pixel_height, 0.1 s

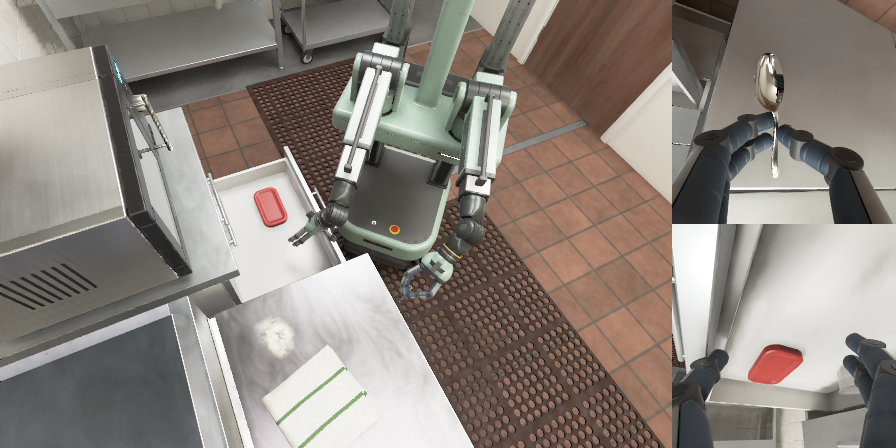R -56 1137 643, -41 87 29, -57 0 -82, 114, tips 0 -64 147, 12 67 147, -12 67 147. L 266 1009 358, -57 63 -52, 69 3 -72, 1, tips 0 1 142, 12 -15 148, -12 -18 147. Camera 1239, 4 86 50, 100 -5 0

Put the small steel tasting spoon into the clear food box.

R314224100500500500505t500494498i500500500m500500500 L410294230500500500499t500498498i500502499m500502499
